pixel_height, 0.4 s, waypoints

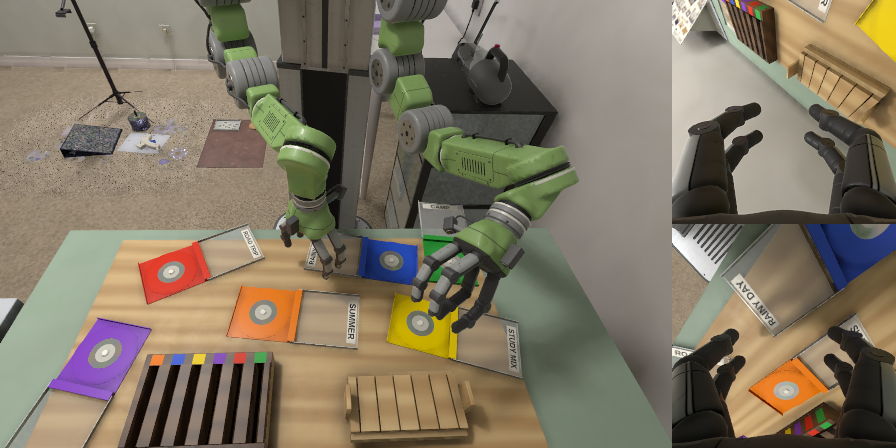R -28 585 441, 2 100 0, 72 -2 -69, 99, tips 18 -58 147, 18 57 147, -18 57 147, -18 -57 147. L 169 460 247, -59 53 -60, 67 74 0, 53, tips 18 35 147, 18 -34 146, -18 -34 147, -18 34 146. Base. Camera 662, 3 75 67, 100 -4 0

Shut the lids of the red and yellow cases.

R280235071502516500527t500487500i500514500m500514499r500486499 L471317168537479493554t500529500i500471500m500470500r500530500 B500500500
